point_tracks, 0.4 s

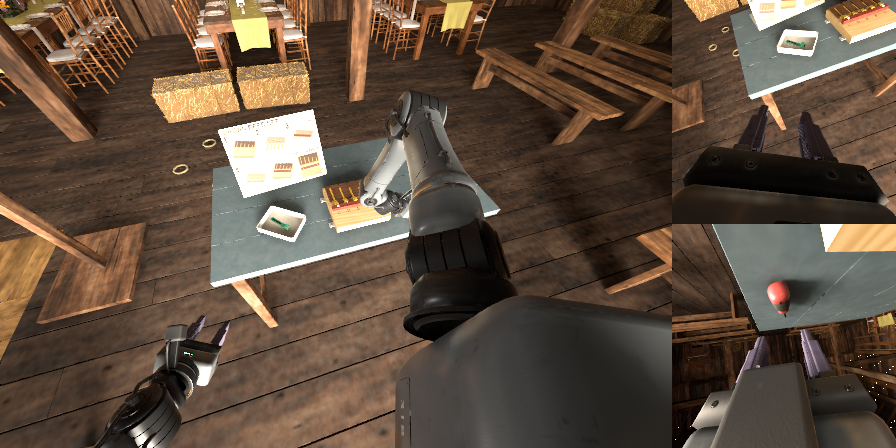R 314 -67 953, 70 2 72, -51 -69 52, 48. L -279 231 536, -6 -24 97, 95 28 12, 44. Head -81 53. Camera 819, 0 -60 -80
0: (398.1, 203.7, 0.867)
1: (419.2, 211.8, 0.935)
2: (407.6, 200.7, 0.971)
10: (180.9, 369.8, 0.420)
11: (225.6, 328.6, 0.540)
12: (196.9, 322.2, 0.533)
head: (-1.411, 0.925)

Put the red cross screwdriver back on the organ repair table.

0: (397.8, 200.1, 0.847)
1: (419.6, 208.7, 0.914)
2: (407.8, 197.5, 0.950)
10: (181.0, 369.8, 0.420)
11: (225.7, 328.6, 0.540)
12: (197.0, 322.2, 0.533)
